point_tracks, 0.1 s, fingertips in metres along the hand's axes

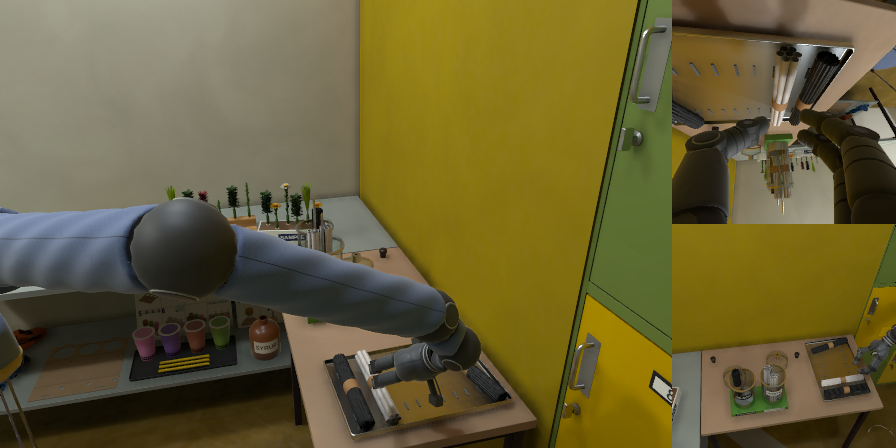R 126 326 1081, -33 43 84, -93 2 -37, 37, tips 0 -31 177, 15 29 178, -15 29 178. Base. Camera 1603, -2 -92 -39
0: (418.4, 362.3, 0.980)
1: (404.1, 370.9, 1.092)
2: (380.8, 374.4, 1.071)
3 thumb: (0.000, -0.031, 0.177)
4 index: (0.015, 0.029, 0.178)
5 middle: (-0.015, 0.029, 0.178)
base: (0.000, 0.000, 0.000)

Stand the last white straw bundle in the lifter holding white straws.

0: (424.1, 386.3, 0.967)
1: (409.2, 389.1, 1.082)
2: (385.1, 390.4, 1.063)
